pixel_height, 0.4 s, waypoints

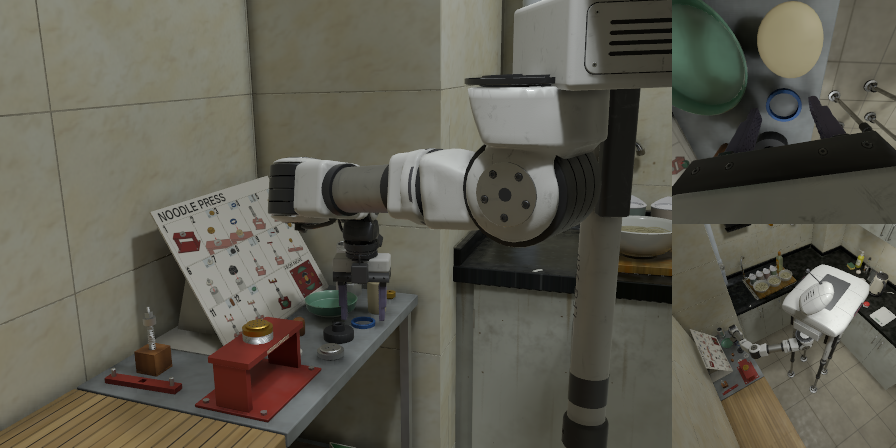R 38 477 1240, 0 100 0, 99 0 -16, 65. Base. Camera 501, -1 23 97, 100 4 0

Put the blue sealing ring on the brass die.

R362317014
